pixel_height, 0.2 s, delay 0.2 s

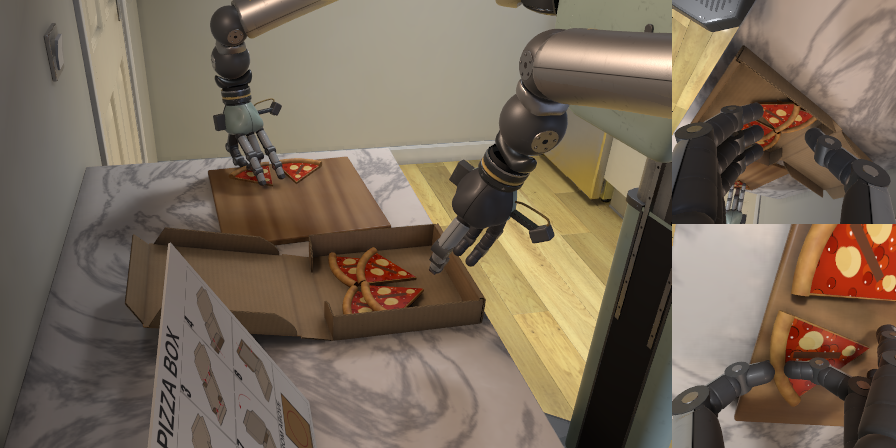R -176 651 1308, 12 98 -15, 61 -19 -77, 7, tips 0 -17 128, 23 89 139, 0 8 129, -23 89 139. L 166 523 798, -29 93 21, -65 -3 -76, 40, tips 0 30 145, 23 -28 147, 0 -28 146, -23 -28 147. Base. Camera 667, 1 51 86, 100 -1 0

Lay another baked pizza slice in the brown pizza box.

R248165028500500500493t500503500i500499500m500495498r500500500 L449253144500500500501t500500500i500500500m500499500r500500500 B500500500
